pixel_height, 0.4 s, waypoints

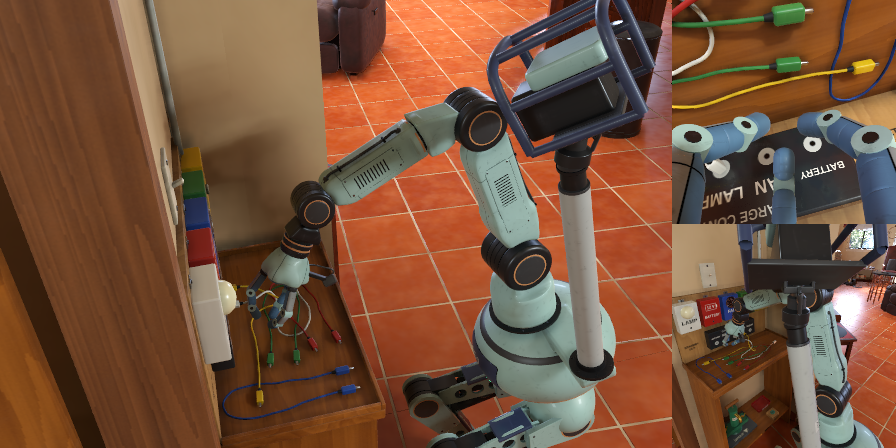R -180 864 985, -41 88 -22, -40 -39 -83, 25, tips 0 -21 147, 18 10 147, -18 10 147. Base. Camera 966, -3 55 83, 100 5 0

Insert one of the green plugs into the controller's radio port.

R268332070453535442501t500500500i500500501m500500500
